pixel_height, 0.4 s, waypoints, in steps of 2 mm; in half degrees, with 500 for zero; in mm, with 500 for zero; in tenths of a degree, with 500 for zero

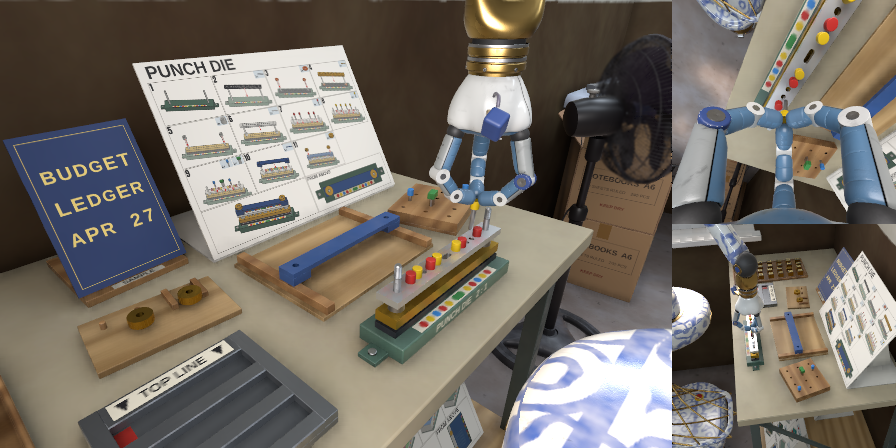R 167 209 476, 0 100 0, -71 0 70, 5, tips 0 -10 133, 10 5 132, -8 5 133. Base. Camera 1126, -1 44 90, 100 2 0

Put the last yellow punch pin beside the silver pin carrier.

R476203457499500499495t500503498i496498497m504497497 B500500500
